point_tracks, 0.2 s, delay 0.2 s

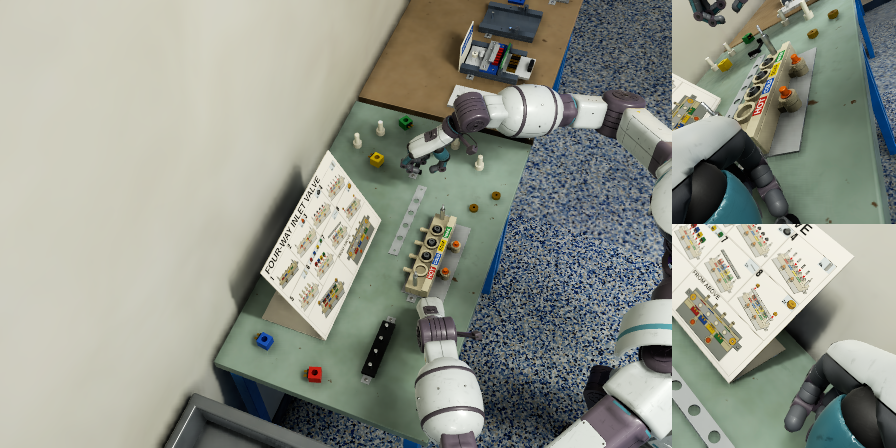R 254 -151 2095, 6 56 82, -100 0 8, 13, tips 24 35 133, 26 81 136, 8 55 93. L 255 283 1942, 6 56 83, 12 82 -56, 1, tips 24 -41 133, 27 -70 136, 9 -54 92. Base. Camera 1772, -7 -57 -82
0: (424.9, 143.1, 1.996)
1: (429.0, 170.3, 2.093)
2: (417.5, 170.4, 2.096)
3: (0.024, 0.035, 0.133)
4: (0.026, 0.081, 0.136)
5: (0.008, 0.055, 0.093)
10: (432.8, 308.5, 1.842)
11: (431.4, 332.8, 1.936)
12: (429.8, 325.7, 1.948)
13: (0.024, -0.041, 0.133)
14: (0.027, -0.070, 0.136)
15: (0.009, -0.054, 0.092)
base: (0.000, 0.000, 0.000)

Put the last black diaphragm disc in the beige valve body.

0: (424.9, 143.1, 1.995)
1: (429.1, 170.3, 2.093)
2: (417.5, 170.4, 2.096)
4: (0.025, 0.081, 0.136)
5: (0.008, 0.055, 0.092)
10: (433.3, 305.3, 1.835)
11: (431.8, 329.6, 1.929)
12: (430.4, 322.8, 1.940)
13: (0.025, -0.048, 0.131)
14: (0.028, -0.064, 0.133)
15: (0.009, -0.053, 0.085)
